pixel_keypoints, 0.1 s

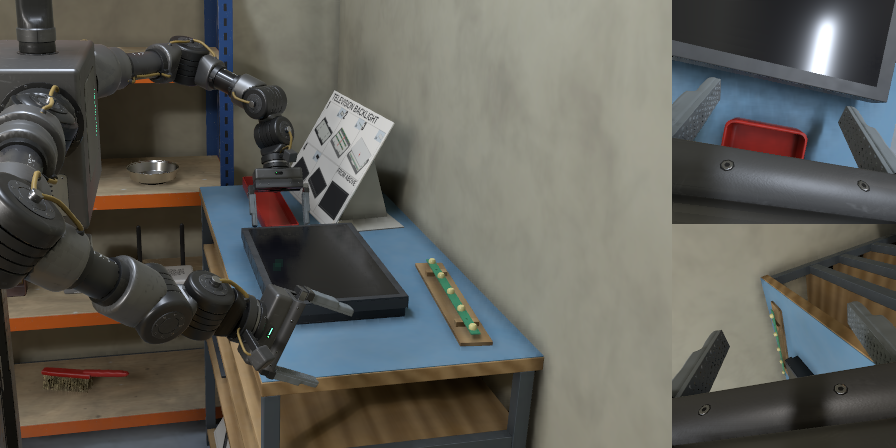R -14 179 1274, 82 33 48, -43 89 13, 110. L -128 -9 1994, 9 98 -18, -97 4 -23, 110. Camera 1519, 3 -94 -33

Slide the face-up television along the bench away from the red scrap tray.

R420646500 L440426498
